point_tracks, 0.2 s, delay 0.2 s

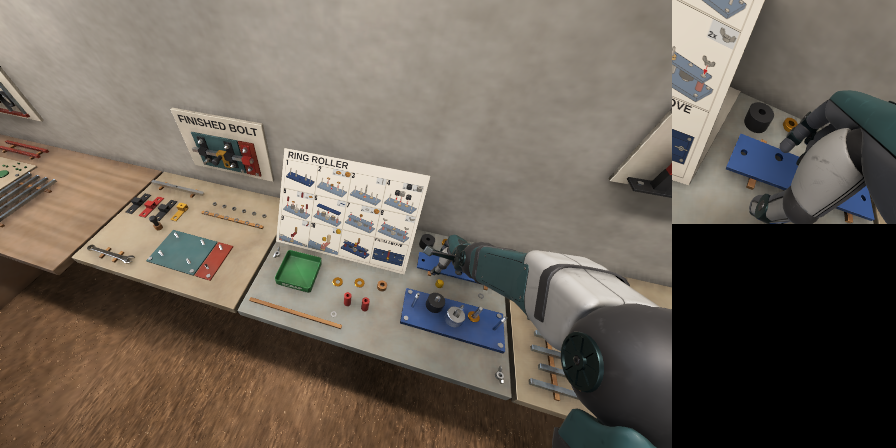R 277 102 801, -22 54 81, 49 -66 57, 34, tips 15 13 124, 15 81 126, 7 44 74. Base. Head 66 49. Camera 773, 0 -66 -76
0: (462.3, 238.5, 0.704)
1: (434.4, 268.1, 0.786)
2: (440.1, 253.6, 0.816)
3: (0.015, 0.013, 0.124)
4: (0.015, 0.081, 0.126)
5: (0.007, 0.044, 0.074)
base: (0.000, 0.000, 0.000)
head: (1.150, 0.856)

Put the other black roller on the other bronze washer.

0: (457.3, 215.9, 0.774)
1: (430.4, 243.6, 0.858)
2: (436.7, 231.5, 0.888)
3: (0.015, 0.014, 0.124)
5: (0.007, 0.043, 0.074)
head: (1.148, 0.856)
